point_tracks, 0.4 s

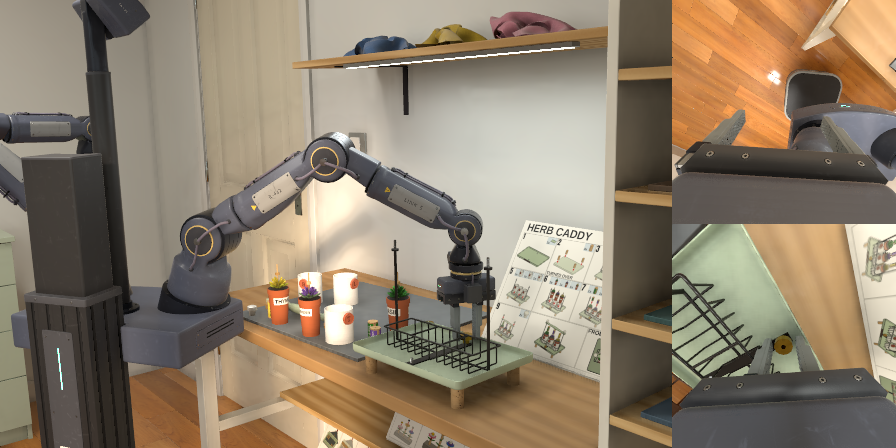R 270 227 1522, 4 99 17, 97 -7 22, 33. L -647 -32 1976, 4 99 17, 92 3 -40, 110. Base. Camera 564, -4 -99 -17
0: (465.0, 276.3, 1.502)
1: (453.4, 333.9, 1.516)
2: (477.2, 331.3, 1.527)
10: (90.7, 166.7, 1.956)
11: (114.0, 211.9, 1.950)
12: (76.1, 210.5, 2.002)
base: (0.000, 0.000, 0.000)

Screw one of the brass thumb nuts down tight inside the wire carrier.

0: (465.0, 276.2, 1.502)
1: (456.2, 335.3, 1.507)
2: (474.2, 329.9, 1.537)
10: (90.8, 166.7, 1.956)
11: (114.1, 211.9, 1.950)
12: (76.2, 210.5, 2.002)
